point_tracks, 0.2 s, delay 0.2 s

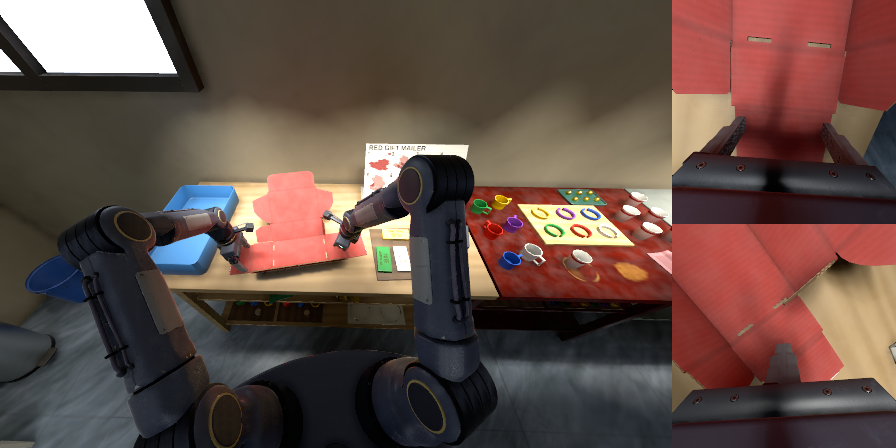R 15 67 861, -22 36 91, 39 -82 42, 0. L -346 127 855, 17 63 76, 16 74 -65, 100. Base. Head -9 49. Camera 742, 0 -66 -75
0: (347.3, 230.0, 0.753)
1: (337.9, 242.6, 0.857)
2: (339.9, 238.2, 0.866)
10: (227.5, 238.0, 0.764)
11: (242.6, 270.0, 0.816)
12: (245.8, 243.6, 0.894)
base: (0.000, 0.000, 0.000)
head: (-0.151, 0.850)

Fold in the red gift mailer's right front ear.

0: (364.4, 251.4, 0.711)
1: (353.4, 258.1, 0.822)
2: (353.7, 252.6, 0.827)
10: (229.1, 241.0, 0.773)
11: (243.8, 272.6, 0.824)
12: (247.3, 246.2, 0.903)
